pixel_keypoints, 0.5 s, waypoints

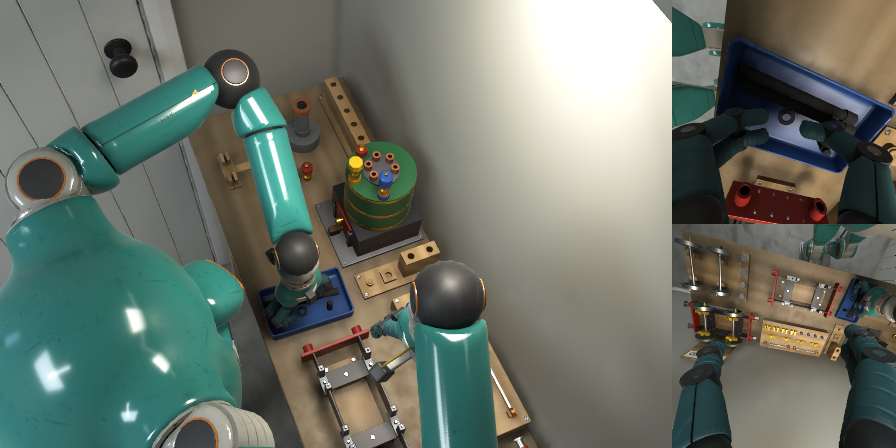R 107 185 898, -1 49 87, -61 -70 38, 126, tips 0 -75 146, 12 74 147, -12 74 147. L -69 160 1343, -2 48 88, 78 -54 32, 30, tips 0 24 130, 12 -23 131, -12 -23 131. Base. Camera 1277, 2 -48 -87

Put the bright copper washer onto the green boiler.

R595666500i500500500m500500500 L458539467469570470449593470t500501500i500500500m500500500
